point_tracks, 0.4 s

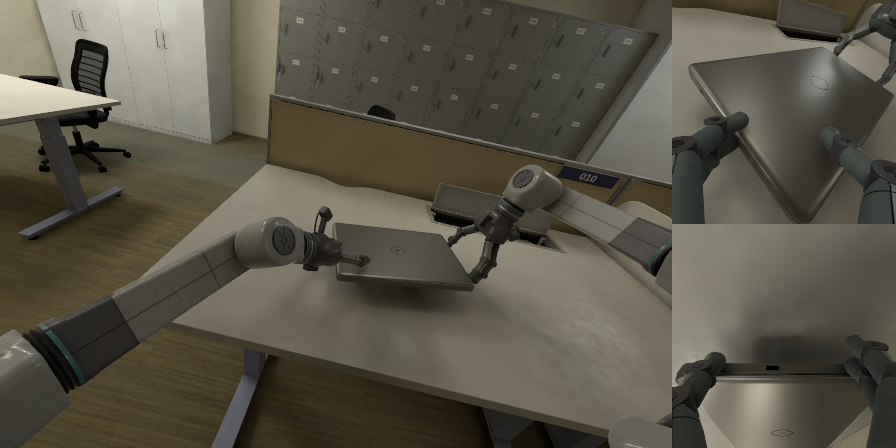R 327 91 712, -49 76 44, 13 56 -82, 112, tips 0 -64 146, 12 64 147, -12 65 146. L 29 67 619, 58 15 80, 76 24 -60, 71, tips 0 42 146, 12 -40 147, -12 -50 145. Camera 453, 18 -83 -52
0: (494.4, 223.3, 0.660)
1: (448.3, 242.5, 0.767)
2: (474.0, 276.1, 0.658)
3: (0.000, -0.064, 0.146)
4: (0.012, 0.064, 0.147)
5: (-0.012, 0.065, 0.146)
10: (314.2, 248.2, 0.522)
11: (364.6, 258.9, 0.592)
12: (332.8, 246.5, 0.646)
13: (0.000, 0.042, 0.146)
14: (0.012, -0.040, 0.147)
15: (-0.012, -0.050, 0.145)

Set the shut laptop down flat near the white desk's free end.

0: (452.8, 208.7, 0.681)
1: (411.7, 229.0, 0.783)
2: (433.2, 259.7, 0.679)
5: (-0.012, 0.064, 0.147)
10: (294.5, 235.4, 0.531)
11: (340.9, 242.9, 0.614)
12: (314.2, 235.5, 0.653)
14: (0.012, -0.041, 0.147)
15: (-0.012, -0.001, 0.136)
